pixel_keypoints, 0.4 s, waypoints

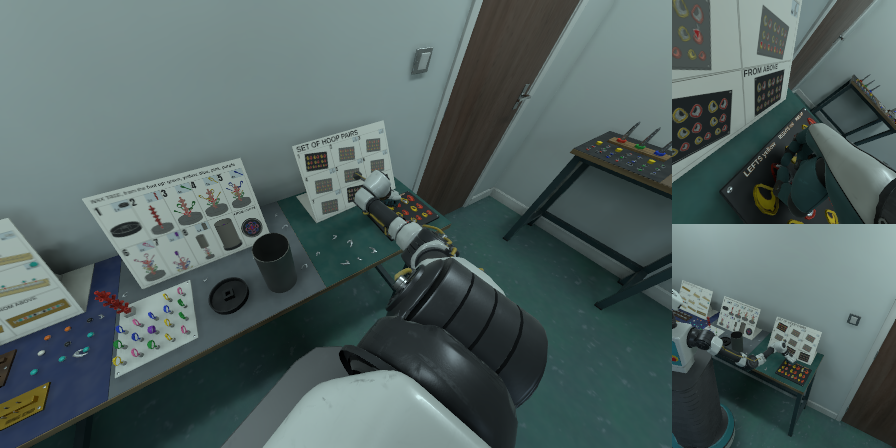R 198 -63 940, -1 68 74, 70 -52 49, 0, tips 18 37 107, 19 54 108, 7 44 68, -10 42 60, -21 41 54. Base. Head -48 47. Camera 663, 0 -68 -74

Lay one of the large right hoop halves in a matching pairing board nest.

R551443503544479503547475503t500502499i500497499m500500500r500500500l500500500 B500500500
